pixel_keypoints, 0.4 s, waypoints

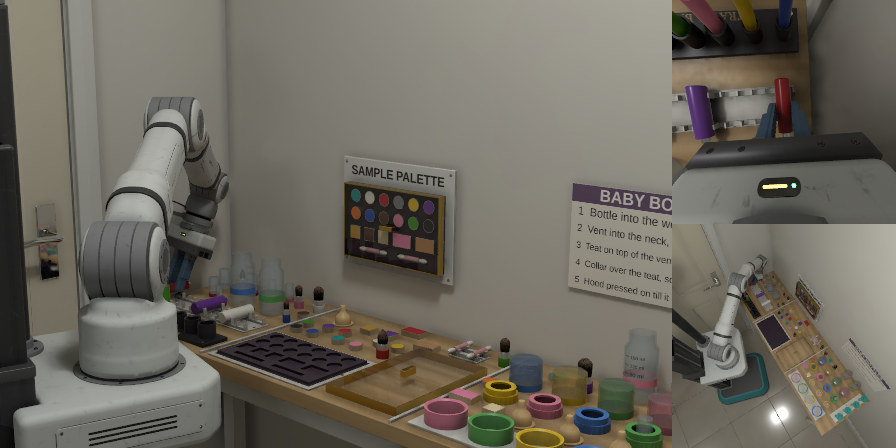R -344 128 2138, -32 95 -2, -72 -23 65, 20. Base. Camera 613, 0 -98 -21

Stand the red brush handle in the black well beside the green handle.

R349494458353577479348574473 B500500500
